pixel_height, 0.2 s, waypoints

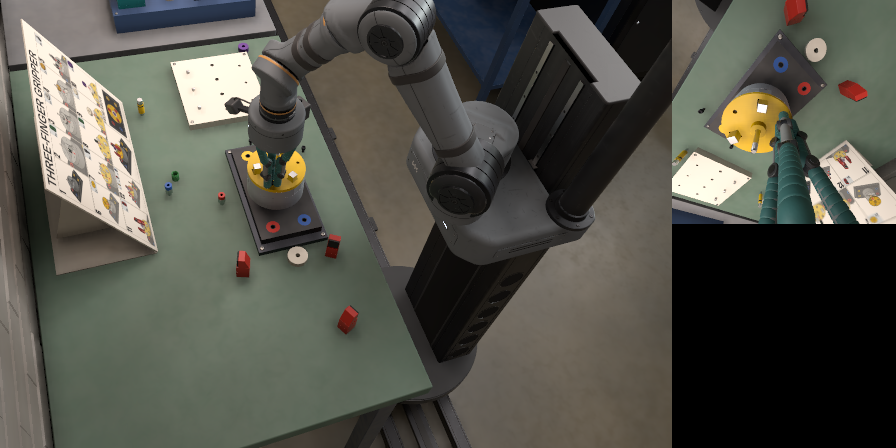R -1 1024 794, -1 100 0, 27 0 -96, 7. Base. Camera 1138, 10 82 56, 99 -12 0

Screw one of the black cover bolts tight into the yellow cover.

R271179113499558500493 B500500500
